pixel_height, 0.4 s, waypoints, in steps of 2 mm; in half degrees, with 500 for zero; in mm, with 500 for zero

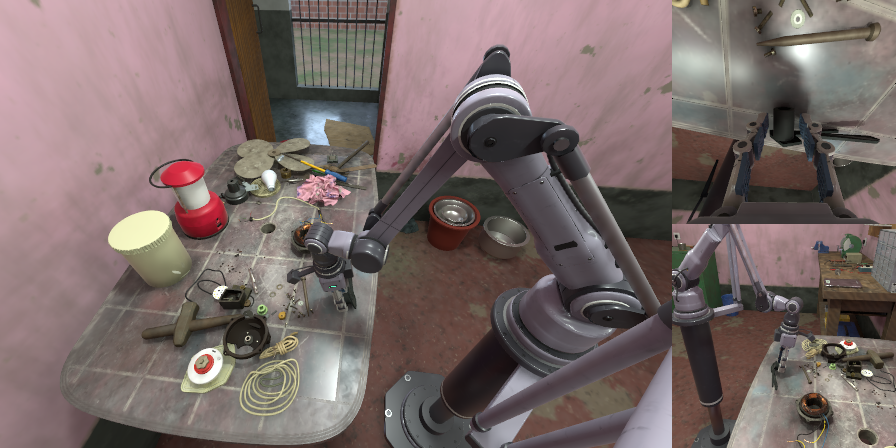R 13 633 362, 19 98 3, -9 -1 100, 42. Camera 1388, 0 71 70, 100 0 0

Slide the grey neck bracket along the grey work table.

R340297374
